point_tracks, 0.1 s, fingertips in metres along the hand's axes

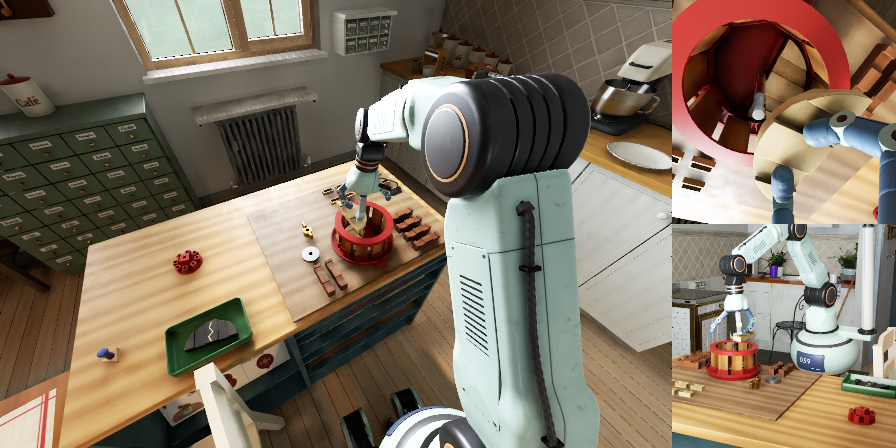R 61 -36 721, -10 72 69, -86 28 -42, 92, tips 0 -111 126, 24 11 133, -21 11 131. Base. Camera 664, 0 -68 -73
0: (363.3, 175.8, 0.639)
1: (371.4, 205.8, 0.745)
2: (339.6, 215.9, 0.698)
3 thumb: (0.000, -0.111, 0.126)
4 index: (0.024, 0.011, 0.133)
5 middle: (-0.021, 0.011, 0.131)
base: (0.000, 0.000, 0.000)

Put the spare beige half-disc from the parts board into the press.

0: (380.2, 170.5, 0.652)
1: (384.2, 201.2, 0.756)
2: (358.0, 209.6, 0.716)
3 thumb: (0.000, -0.112, 0.126)
4 index: (0.019, 0.011, 0.130)
5 middle: (-0.015, 0.010, 0.129)
